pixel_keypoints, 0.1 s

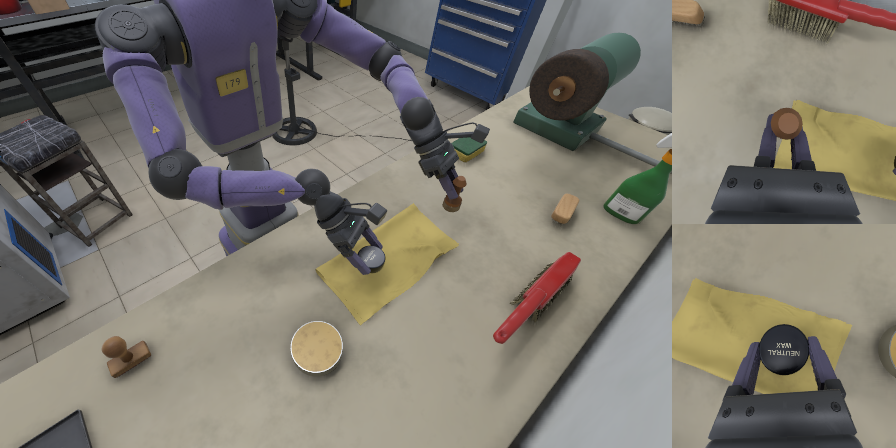R 66 63 645, 60 71 36, -44 67 -59, 53. L 251 -71 706, 51 82 25, -66 56 -51, 15. Camera 1414, 1 -66 -75

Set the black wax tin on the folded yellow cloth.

R511475537552520534543555544 L590374494612455496618444491
